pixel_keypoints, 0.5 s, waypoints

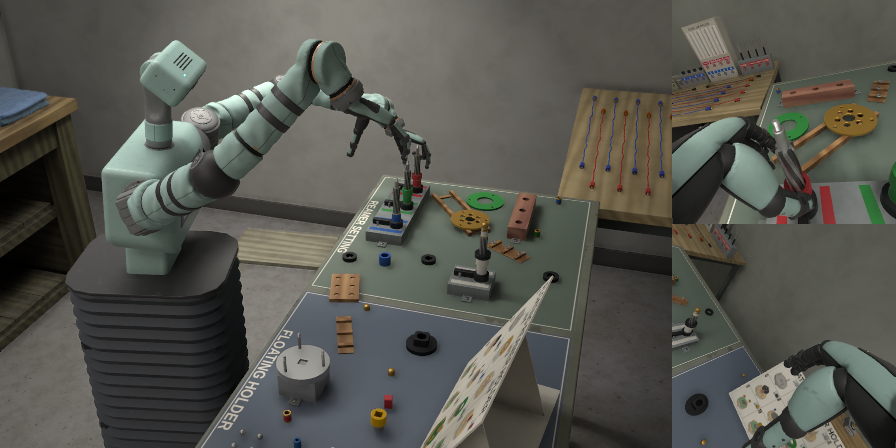R 77 -134 1433, 3 87 49, 99 2 -10, 81, tips 13 -10 103, 18 89 104, 3 90 105. L 235 -169 2226, 8 100 -1, -99 8 -8, 29, tips 12 -11 105, 13 -68 105, 5 -36 62. Base. Camera 1952, -3 -87 -49

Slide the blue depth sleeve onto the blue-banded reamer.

R540301500513392500567393500t500500500i500500500m500500500 L576309479569372479590370479t500500500i500500500m500500500 B500500501
